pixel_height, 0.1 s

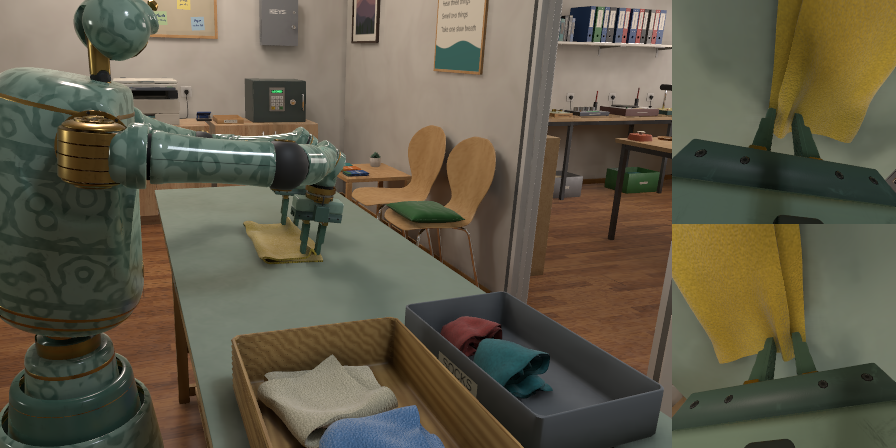R -50 444 1334, -15 99 -3, 95 15 28, 24. L -115 444 1573, -13 99 -3, -94 -14 -30, 24. Base. Camera 469, 1 28 96, 100 -2 0

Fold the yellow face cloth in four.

R311247028501500499508 L290219026500500499516 B500500500
